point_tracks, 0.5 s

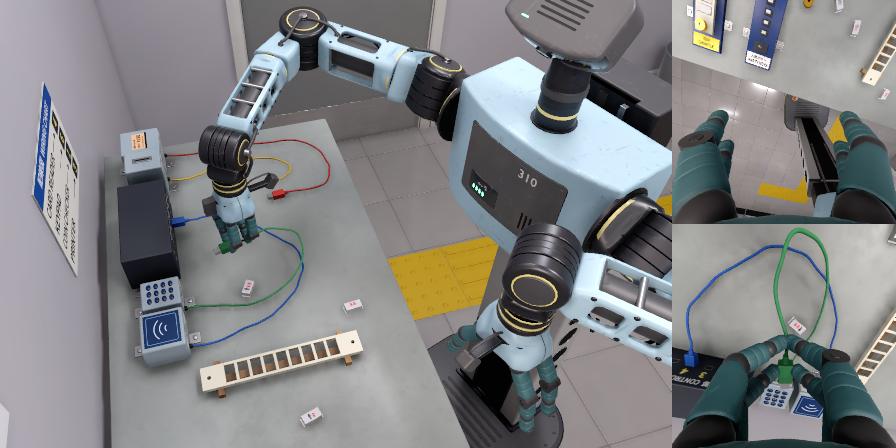R -189 27 1135, -3 69 73, 53 62 -57, 0, tips 19 -2 130, 19 7 132, -19 15 130, -19 -12 131. L 209 192 759, 1 68 74, -55 -61 57, 112, tips 19 66 131, 19 -66 131, -19 -66 131, -19 66 131. Base. Camera 983, 0 -68 -74
0: (230.1, 191.6, 1.048)
1: (234.1, 233.8, 1.141)
2: (238.7, 240.5, 1.130)
3: (0.019, -0.002, 0.130)
4: (0.019, 0.007, 0.132)
5: (-0.019, 0.015, 0.130)
6: (-0.019, -0.012, 0.131)
10: (519.2, 321.1, 0.670)
11: (463.6, 336.2, 0.796)
12: (536.9, 413.9, 0.721)
13: (0.019, 0.066, 0.131)
14: (0.019, -0.066, 0.131)
15: (-0.019, -0.066, 0.131)
16: (-0.019, 0.066, 0.131)
base: (0.000, 0.000, 0.000)

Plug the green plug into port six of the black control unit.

0: (209.1, 141.2, 1.018)
1: (215.7, 188.3, 1.111)
2: (219.4, 195.2, 1.099)
3: (0.019, 0.033, 0.099)
4: (0.019, -0.042, 0.077)
5: (-0.019, -0.034, 0.084)
6: (-0.019, 0.036, 0.083)
10: (519.7, 321.5, 0.670)
11: (464.0, 336.5, 0.796)
12: (537.3, 414.3, 0.721)
